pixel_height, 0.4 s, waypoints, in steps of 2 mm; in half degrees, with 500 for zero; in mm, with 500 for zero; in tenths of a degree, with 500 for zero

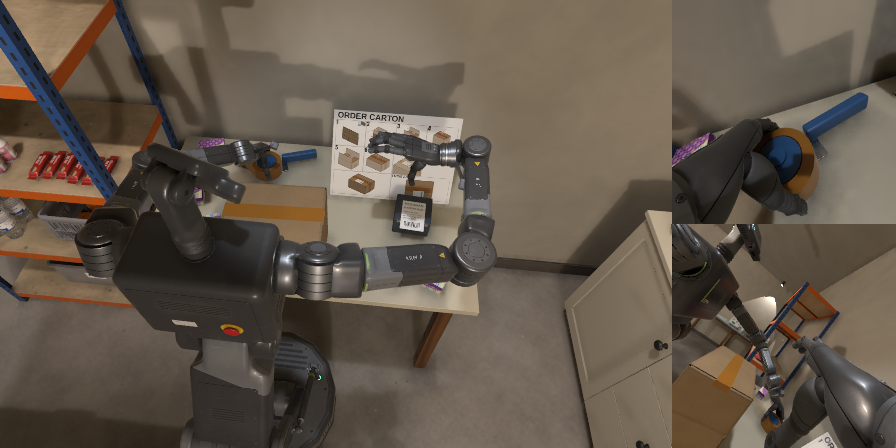R 138 874 788, -70 71 8, -70 -71 8, 96, tips 15 -36 106, 21 130 107, 4 131 108, -12 131 104, -30 124 85. L -247 1207 1105, 26 97 4, 13 1 -99, 96, tips 15 8 123, 21 -111 119, 3 -109 124, -13 -106 122, -28 -105 102. Base. Camera 2047, 0 82 57, 100 0 0

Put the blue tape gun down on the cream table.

R387168586500500500500t500500500i500500500m500500500r500500500l500502499 L267165419499500500500t500501500i500498499m500499500r500498499l500498499 B500500500
